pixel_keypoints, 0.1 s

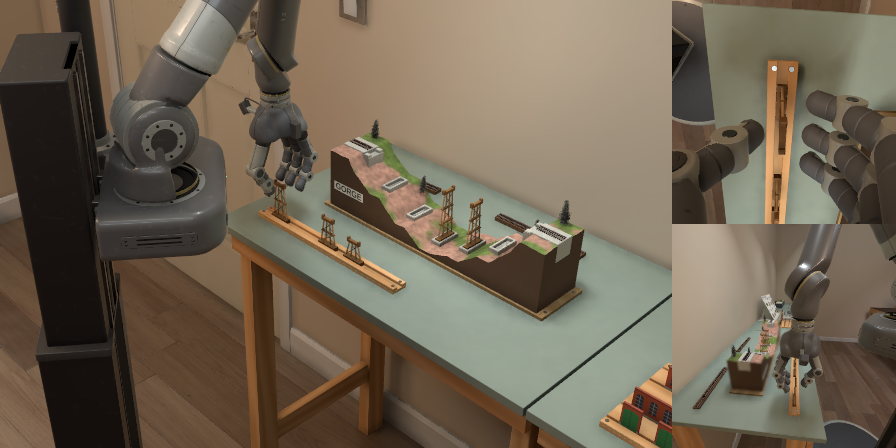R -114 -89 1954, 2 84 54, 72 -39 58, 32, tips 0 -29 175, 30 27 178, 0 26 178, -30 26 178. Base. Camera 1048, 1 -85 -52

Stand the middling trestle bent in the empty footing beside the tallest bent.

R441355500437439502451429498t500515500i500500500m500491500r500500500 B500500500
